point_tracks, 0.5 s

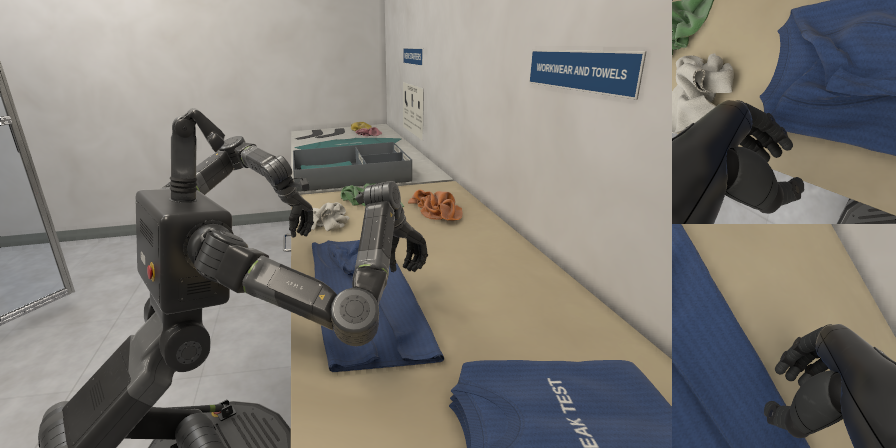R 171 110 1182, -8 96 28, 82 -9 56, 32, tips 15 24 124, 21 70 125, 4 70 126, -13 70 122, -28 72 109. L -117 27 1432, -11 98 18, -65 7 -76, 32, tips 15 -23 124, 21 -70 125, 4 -70 126, -12 -70 121, -28 -72 109. Base. Camera 1458, -6 -93 -37
0: (405.5, 221.1, 1.148)
1: (392.3, 266.0, 1.167)
2: (406.9, 263.3, 1.196)
3: (0.015, 0.024, 0.124)
4: (0.021, 0.070, 0.125)
5: (0.004, 0.070, 0.126)
6: (-0.013, 0.070, 0.122)
7: (-0.028, 0.072, 0.109)
10: (302.0, 194.4, 1.410)
11: (292.7, 232.2, 1.413)
12: (304.1, 230.8, 1.452)
13: (0.015, -0.023, 0.124)
14: (0.021, -0.070, 0.125)
15: (0.004, -0.070, 0.126)
16: (-0.012, -0.070, 0.121)
17: (-0.028, -0.072, 0.109)
base: (0.000, 0.000, 0.000)

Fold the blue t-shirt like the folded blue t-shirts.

0: (405.6, 221.1, 1.148)
1: (392.4, 266.1, 1.167)
2: (407.0, 263.3, 1.196)
5: (0.005, 0.070, 0.126)
6: (-0.012, 0.070, 0.122)
7: (-0.028, 0.072, 0.110)
10: (302.1, 194.5, 1.410)
11: (292.8, 232.3, 1.413)
12: (304.2, 230.9, 1.452)
13: (0.015, -0.023, 0.125)
14: (0.020, -0.070, 0.126)
15: (0.004, -0.070, 0.125)
base: (0.002, -0.021, 0.133)
